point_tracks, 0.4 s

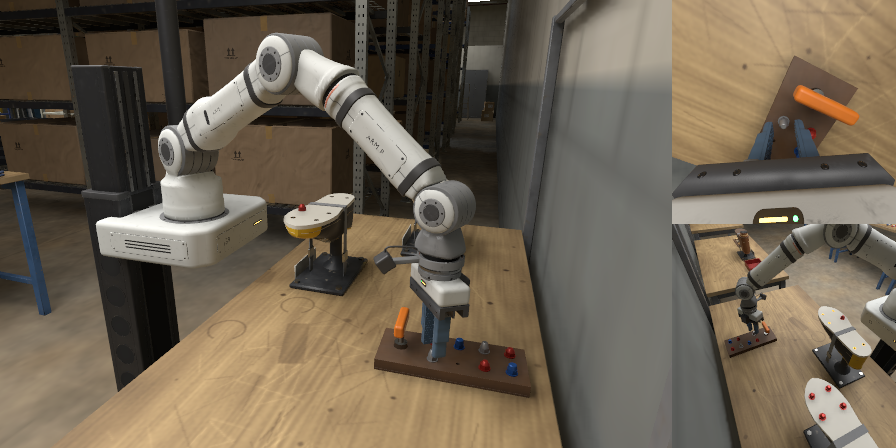R 155 189 701, 0 95 30, -22 -30 93, 29. Camera 442, 0 -95 -30
0: (438.2, 272.4, 0.664)
1: (439.4, 350.3, 0.678)
2: (426.2, 333.4, 0.723)

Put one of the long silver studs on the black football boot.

0: (437.7, 281.3, 0.668)
1: (439.0, 358.6, 0.682)
2: (425.9, 341.4, 0.727)
